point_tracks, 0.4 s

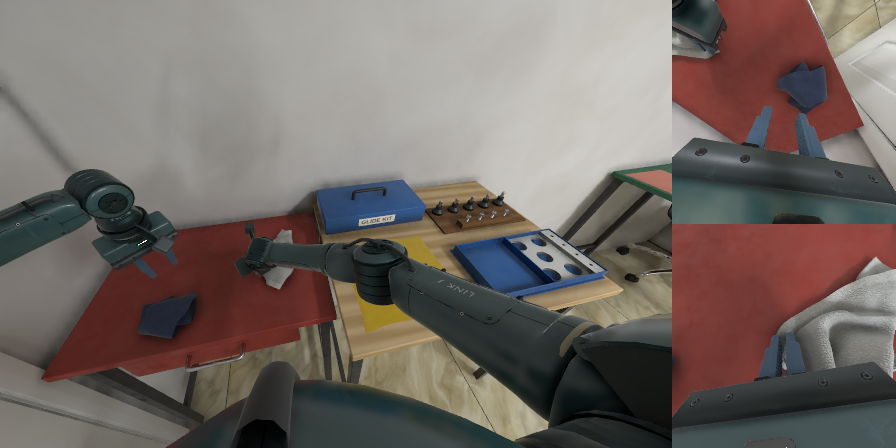R -256 126 717, -39 28 88, 76 -44 47, 7. L -387 92 504, -13 66 74, -61 54 -58, 34. Base. Camera 1384, 0 -76 -65
0: (257.1, 257.3, 0.611)
1: (249.7, 265.2, 0.710)
2: (257.8, 260.7, 0.723)
10: (131.2, 229.7, 0.415)
11: (146.9, 272.5, 0.488)
12: (172.8, 256.7, 0.520)
base: (0.000, 0.000, 0.000)

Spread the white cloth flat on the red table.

0: (260.0, 263.7, 0.582)
1: (251.4, 272.1, 0.679)
2: (260.1, 267.1, 0.693)
10: (131.4, 229.7, 0.417)
11: (147.1, 272.4, 0.489)
12: (172.9, 256.7, 0.521)
